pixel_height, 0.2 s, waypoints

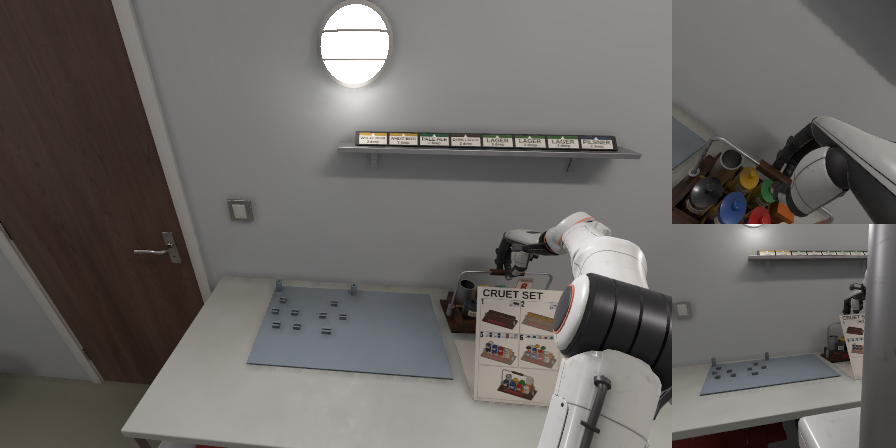R 540 574 721, 3 99 14, 5 -15 99, 14, tips 21 47 176, 34 82 178, 8 82 178, -14 61 79, -31 60 72. Base. Camera 785, 0 49 87, 100 0 0

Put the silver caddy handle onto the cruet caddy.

R505270207500500500486t502508498i499496499m500495498r499500500l501500500 B500500500
